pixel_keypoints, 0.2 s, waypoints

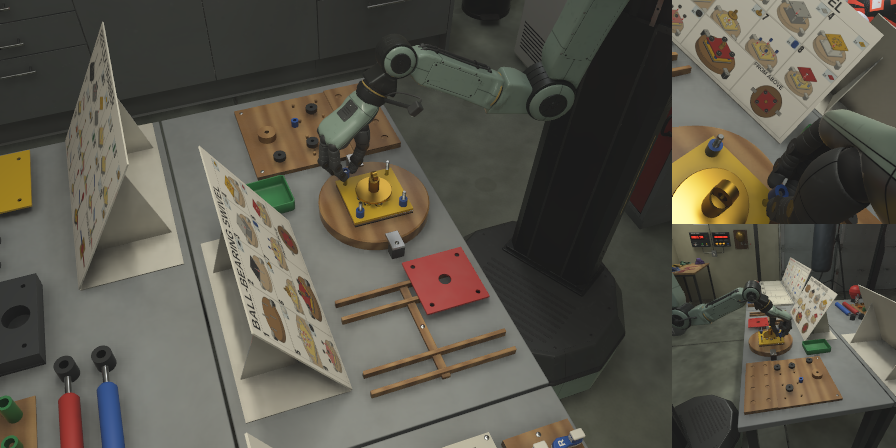R 21 -116 1427, 2 66 75, -88 36 -30, 7, tips 19 42 149, 31 68 150, 8 67 149, -14 52 67. Base. Camera 1071, -2 -66 -75

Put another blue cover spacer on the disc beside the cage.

R508355503513417502504422503t501510497i499494498m500495499r500500500 B500500500
